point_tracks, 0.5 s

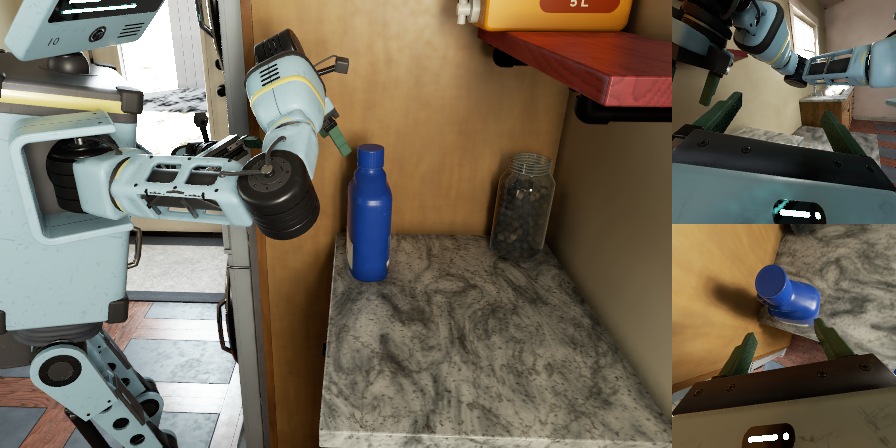R -4 -167 1040, 44 58 69, 45 52 -73, 80. L -200 -127 1019, 49 14 -86, -75 57 -34, 110. Camera 618, 0 -90 -43
0: (304.3, 93.4, 0.958)
1: (322.2, 129.1, 1.076)
2: (344.7, 149.3, 1.003)
10: (214.3, 156.3, 1.122)
11: (204.3, 175.8, 0.997)
12: (258.9, 140.9, 1.041)

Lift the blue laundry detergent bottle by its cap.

0: (316.8, 93.7, 1.022)
1: (336.2, 135.5, 1.128)
2: (354.2, 148.8, 1.044)
10: (231.3, 195.8, 1.150)
11: (236.4, 214.5, 1.026)
12: (285.6, 186.2, 1.097)
